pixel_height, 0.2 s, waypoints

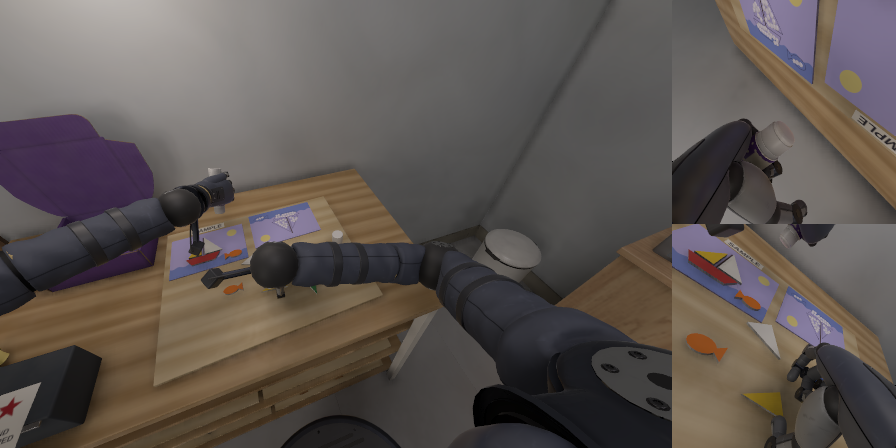R -135 508 322, 0 100 0, -26 0 97, 27, tips 16 18 106, 17 76 108, 6 44 75, -10 41 66, -21 39 60. L -346 415 545, -65 31 69, -76 -28 -59, 9, tips 15 -12 124, 19 -37 68, 5 -35 67, -9 -32 62, -28 -85 109. Base. Camera 533, 0 71 71, 100 0 0

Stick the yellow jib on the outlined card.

R278279025500499500499t500500500i500501500m500500500r500500500l500500500 L167193154499500500503t500500500i500497496m500496495r500497495l500499500 B500500500
